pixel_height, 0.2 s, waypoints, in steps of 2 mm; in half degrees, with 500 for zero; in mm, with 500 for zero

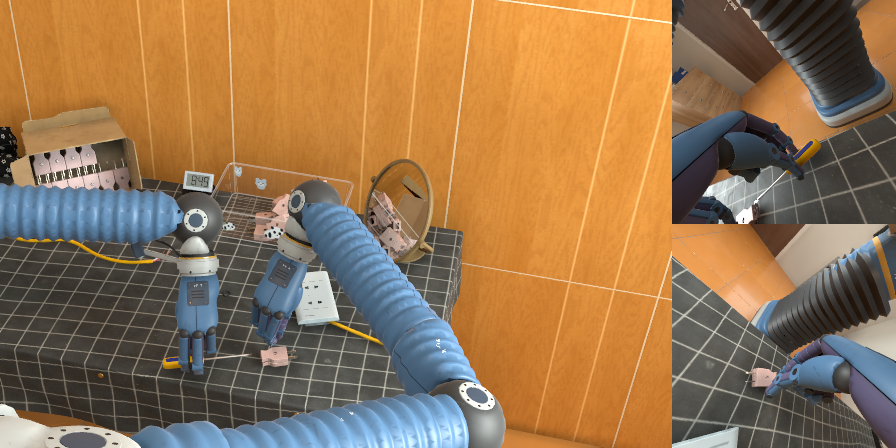R -60 1282 1263, -13 99 10, -45 3 -89, 0, tips 16 36 144, 15 52 143, 6 35 76, -9 33 64. L -193 1295 1218, 0 100 1, -11 -1 99, 11, tips 15 -28 145, 25 -55 143, 7 -52 143, -9 -36 58. Camera 1936, 2 64 77, 100 -3 0

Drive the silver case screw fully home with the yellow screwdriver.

R276335327502483509500t499505499i501494498m500500497r500500500 L195357321500500500490t504474497i496516493m499510494r500501500
